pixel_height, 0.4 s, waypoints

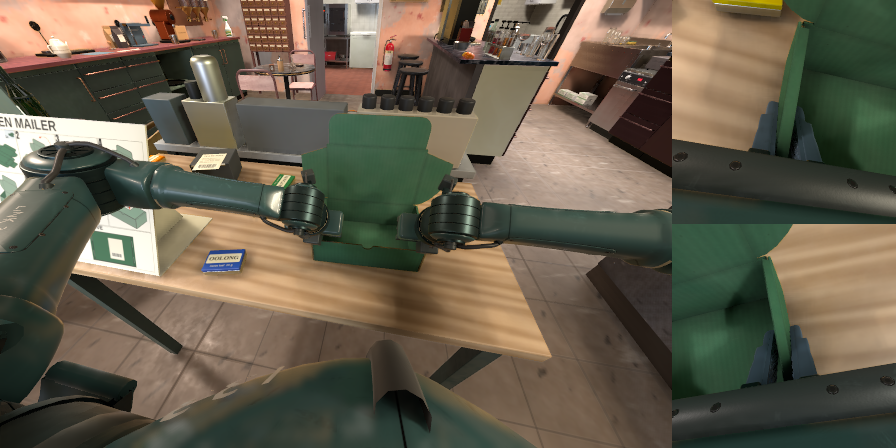R 183 374 363, 9 79 61, 99 1 -15, 15. L -35 385 393, 8 80 59, 99 1 -15, 14. Base. Head 11 43. Camera 410, 0 68 73, 100 0 0

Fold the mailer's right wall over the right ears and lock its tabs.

R412238025499500502499 L322231018501501500499 B500500500
